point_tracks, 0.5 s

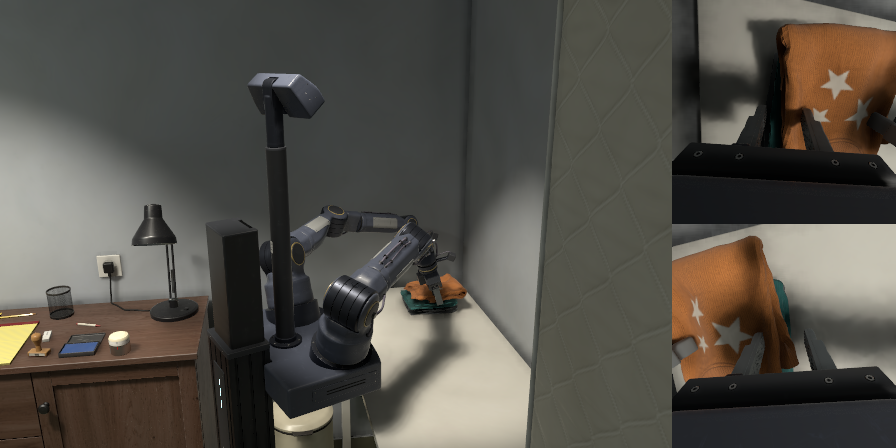R 354 254 2160, 32 83 45, 11 44 -89, 48. L 337 209 2310, 35 93 14, 11 11 -99, 42. Base. Camera 1702, -3 -96 -29
0: (427.7, 268.2, 2.106)
1: (433.8, 290.5, 2.190)
2: (438.8, 301.1, 2.129)
10: (414.4, 249.3, 2.294)
11: (427.2, 280.5, 2.279)
12: (423.0, 277.2, 2.341)
base: (0.000, 0.000, 0.000)

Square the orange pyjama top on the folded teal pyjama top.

0: (427.7, 269.9, 2.108)
1: (433.7, 292.0, 2.192)
2: (438.7, 302.7, 2.132)
10: (414.4, 250.8, 2.296)
11: (427.1, 281.9, 2.281)
12: (423.0, 278.6, 2.343)
